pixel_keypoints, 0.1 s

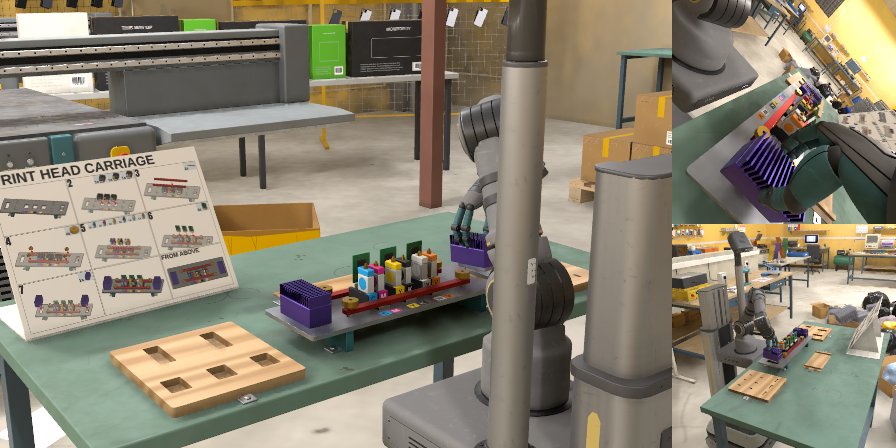R 261 28 1620, 1 97 25, -82 15 -55, 38, tips 12 14 104, 20 64 105, 5 64 105. Base. Camera 1390, -1 -97 -26

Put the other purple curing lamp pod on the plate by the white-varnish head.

R640435502646526499629531505t504532490i499483496m500483495
